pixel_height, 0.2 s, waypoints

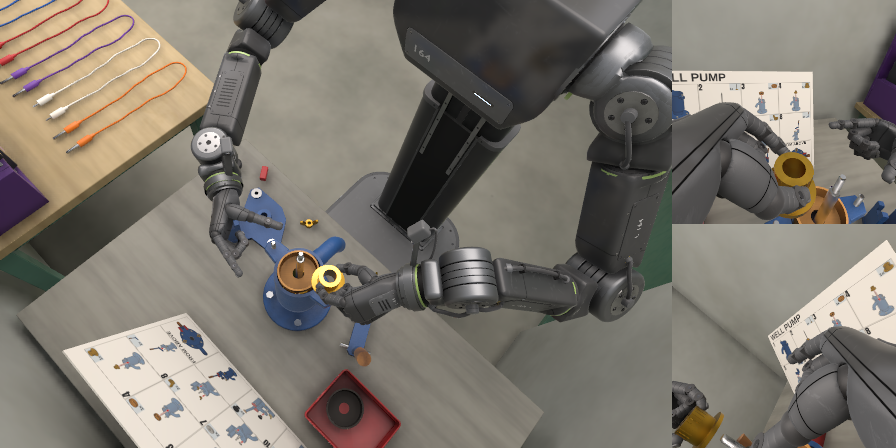R -63 682 235, 81 0 -58, -58 0 -81, 61, tips 13 -11 103, 12 89 104, 5 37 62, -8 34 55, -18 33 50. L 54 647 178, -54 67 51, 69 0 73, 17, tips 13 -19 104, 14 -59 105, 5 -38 53, -9 -35 47, -18 -35 42. Base. Camera 962, 9 92 38, 100 -9 0

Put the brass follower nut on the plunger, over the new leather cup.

R256248280500500500501t500500500i500500500m500500499r501500501l501501499 L311253329500500500485t503478494i502521493m500500500r501501501l501501501 B499500500
